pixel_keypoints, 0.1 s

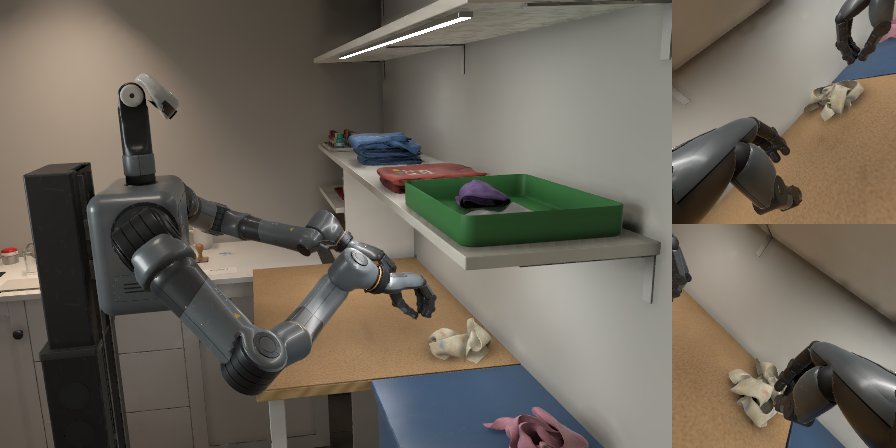R 189 203 1425, 41 84 35, 83 -50 25, 3, tips 16 37 122, 24 57 125, 6 56 125, -13 57 122. L 113 166 1680, 28 94 18, -95 24 22, 45, tips 17 -16 124, 26 -78 125, 6 -78 125, -15 -78 121. Base. Camera 1463, -4 -97 -22

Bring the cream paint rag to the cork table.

R564563507571636502593617510t500478502i502519500m500520500r498519499 L528528500528594501553585500t500501500i500500500m500500500r500500500 B500500500
